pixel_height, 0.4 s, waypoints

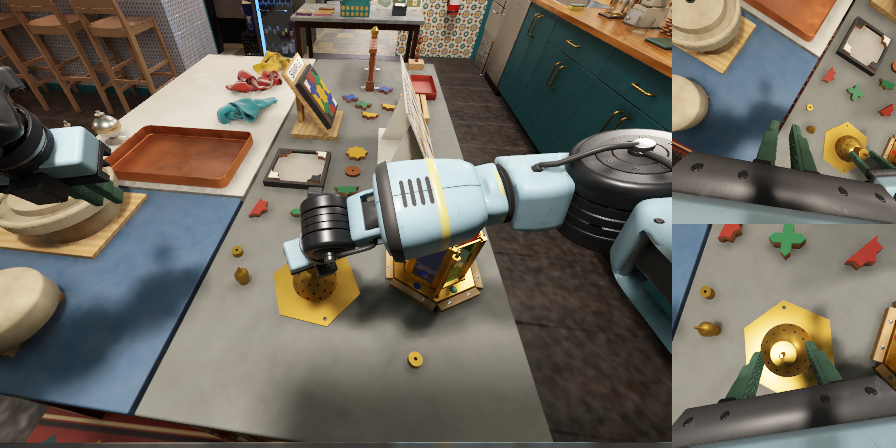R -44 464 326, -16 91 37, 92 0 39, 58. L -335 269 306, -7 90 42, 98 -1 20, 16. Base. Head 0 47. Camera 556, 0 73 68, 100 0 0

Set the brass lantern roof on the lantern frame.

R313262086500500500500 L104195287 B500500500
